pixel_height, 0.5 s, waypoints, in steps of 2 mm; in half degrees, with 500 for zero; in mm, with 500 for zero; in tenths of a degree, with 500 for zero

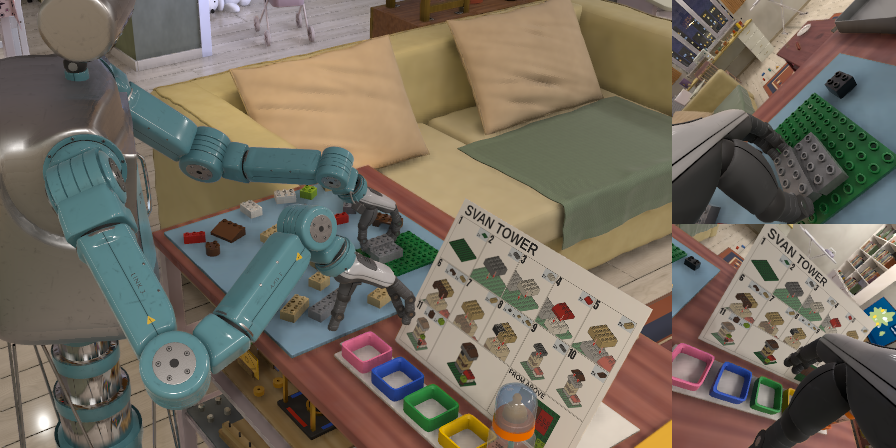R 58 863 1185, 0 100 0, 97 0 25, 96, tips 15 -12 123, 21 106 124, 4 106 125. L 96 1007 1671, 0 100 0, -82 0 -57, 58, tips 15 -11 125, 21 -84 125, 4 -84 125. Base. Camera 1852, 0 50 87, 100 -1 0

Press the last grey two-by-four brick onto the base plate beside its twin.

R368318495 L377241419500500500485t502473496i499517498m499510498 B500500500
